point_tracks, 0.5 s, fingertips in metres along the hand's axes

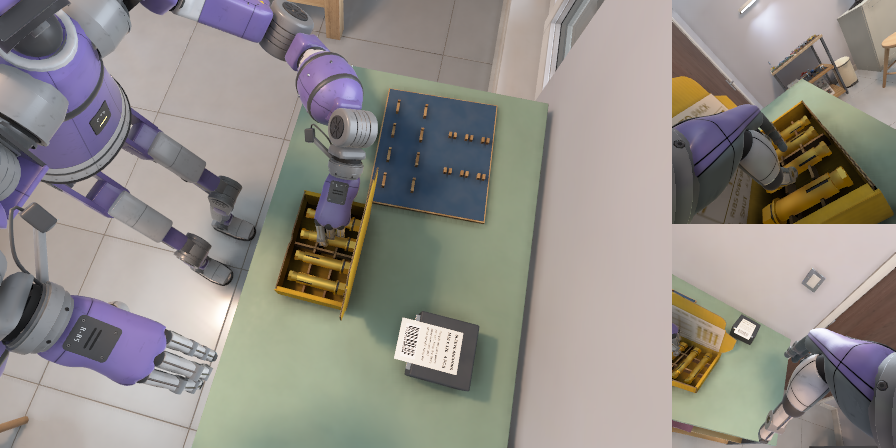R -206 139 525, 3 32 95, 91 37 -15, 96, tips 15 -12 123, 21 106 124, 4 106 125, -13 107 122. L -15 16 893, -2 55 84, 26 -81 53, 15, tips 16 -27 124, 16 -70 125, 7 -45 63, -10 -42 56. Base. Camera 912, -3 -32 -95
0: (111.7, 330.4, 0.411)
1: (122.5, 319.2, 0.534)
2: (205.2, 359.3, 0.516)
3 thumb: (0.015, -0.012, 0.123)
4 index: (0.021, 0.106, 0.124)
5 middle: (0.004, 0.106, 0.125)
6 ring: (-0.013, 0.107, 0.122)
10: (328.0, 195.8, 0.793)
11: (329.9, 224.1, 0.903)
12: (325.3, 238.2, 0.884)
13 thumb: (0.016, -0.027, 0.124)
14 index: (0.016, -0.070, 0.125)
15 middle: (0.007, -0.045, 0.063)
16 ring: (-0.010, -0.042, 0.056)
base: (0.000, 0.000, 0.000)

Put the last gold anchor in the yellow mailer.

0: (111.7, 330.0, 0.411)
1: (122.5, 318.9, 0.534)
2: (205.3, 359.0, 0.516)
10: (311.5, 177.1, 0.735)
11: (316.6, 207.1, 0.847)
12: (316.3, 222.7, 0.829)
13 thumb: (0.015, -0.025, 0.124)
14 index: (0.015, -0.067, 0.126)
15 middle: (0.007, -0.044, 0.073)
16 ring: (-0.010, -0.040, 0.065)
